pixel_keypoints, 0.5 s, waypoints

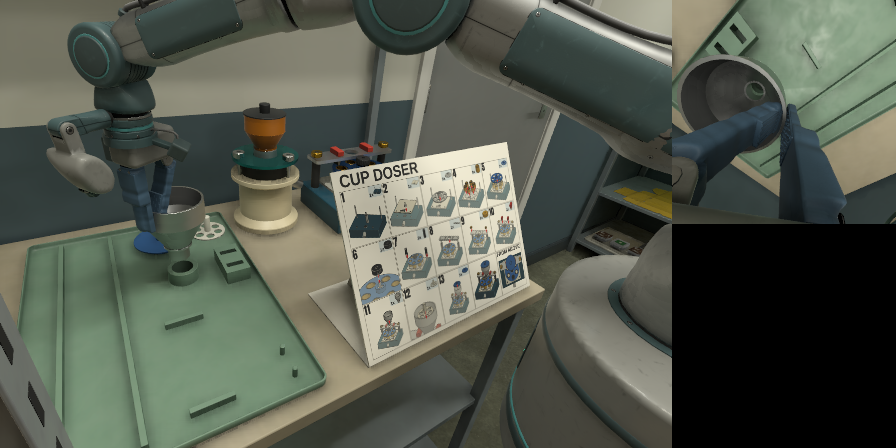R -301 -3 611, -8 86 50, -41 43 -80, 4. Base. Camera 483, 8 -86 -50

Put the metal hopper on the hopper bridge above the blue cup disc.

R293324442314440446304446451 B500499500
